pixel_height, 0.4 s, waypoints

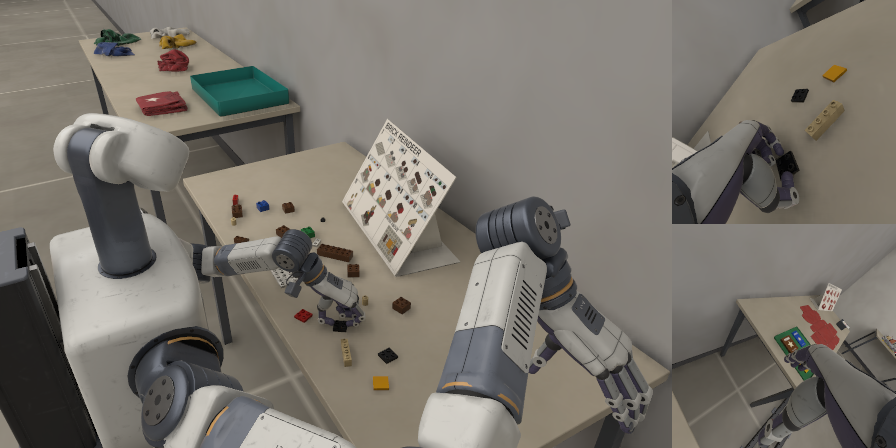R 292 525 455, 0 100 0, 80 0 -60, 96, tips 15 -12 123, 21 106 124, 4 106 125, -13 107 122, -28 104 102. L -6 849 923, 0 100 0, -99 0 12, 15, tips 17 -25 107, 18 -66 108, 6 -44 74, -10 -40 66, -22 -39 60. Base. Camera 853, -1 53 85, 100 2 0

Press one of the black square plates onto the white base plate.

R579385329 L340325004500500500492t500494500i500508500m500500499r500500500l500500500
